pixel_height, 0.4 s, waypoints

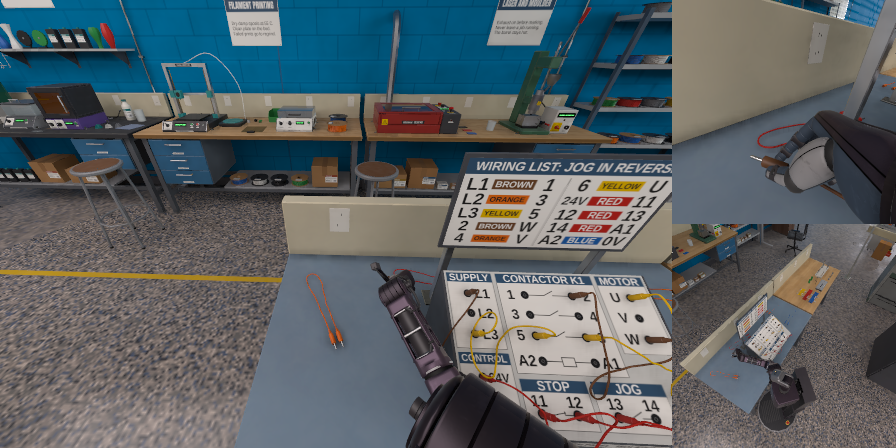R 178 604 544, -24 80 56, 87 -8 48, 2, tips 16 29 104, 13 48 106, 6 38 53, -8 34 48, -18 34 44. Base. Head -43 35. Camera 669, 0 58 82, 100 0 0

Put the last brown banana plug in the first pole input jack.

R395267149502463495498t500522491i504478490m500500500r500500499l500500500 B500500500 E501500
